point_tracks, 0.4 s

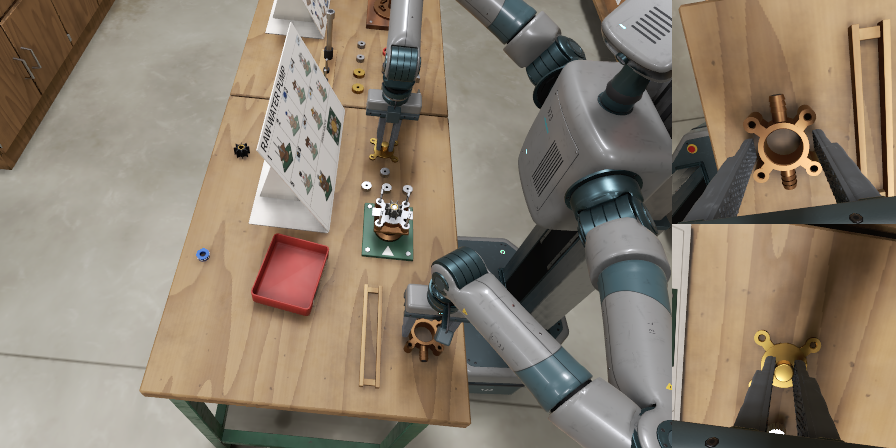R 131 -212 1259, -6 55 83, 99 10 0, 21. L 182 221 968, -6 55 83, -100 -10 0, 67. Base. Camera 944, 6 -55 -83
0: (391.2, 110.2, 1.159)
1: (376.5, 143.1, 1.259)
2: (391.6, 144.7, 1.259)
10: (437.4, 307.2, 0.868)
11: (402.6, 328.5, 0.968)
12: (444.5, 332.6, 0.968)
base: (0.000, 0.000, 0.000)

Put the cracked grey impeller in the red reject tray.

0: (391.1, 110.3, 1.160)
1: (380.2, 143.6, 1.260)
2: (387.7, 144.3, 1.260)
10: (444.8, 268.6, 0.808)
11: (410.3, 296.3, 0.907)
12: (447.9, 300.0, 0.908)
